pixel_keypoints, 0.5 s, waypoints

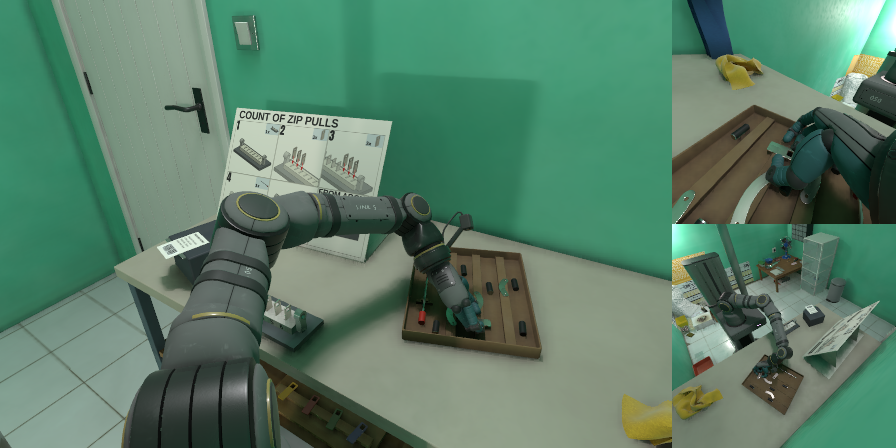R 241 163 704, 63 72 29, -15 48 -86, 12, tips 14 22 91, 14 56 91, 5 37 62. Base. Camera 507, -5 -87 -48

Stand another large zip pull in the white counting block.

R602576504641640500643656508t501505500i500496500m500500501 B500500500
